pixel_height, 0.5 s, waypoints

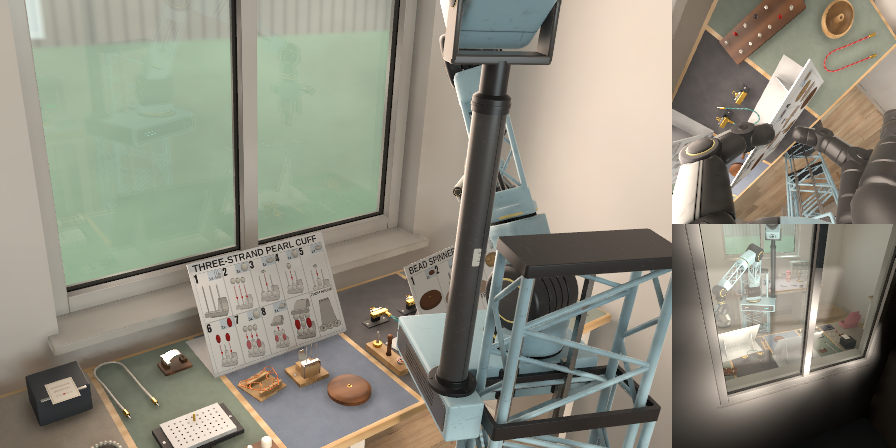R 451 705 1744, 3 100 -2, 95 -4 -32, 21, tips 0 -23 158, 30 125 157, 0 21 160, -30 123 159. Camera 1054, 2 40 92, 100 -4 0

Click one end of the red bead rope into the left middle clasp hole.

R548219328500571501500t500500500i500500500m500500500r500502498
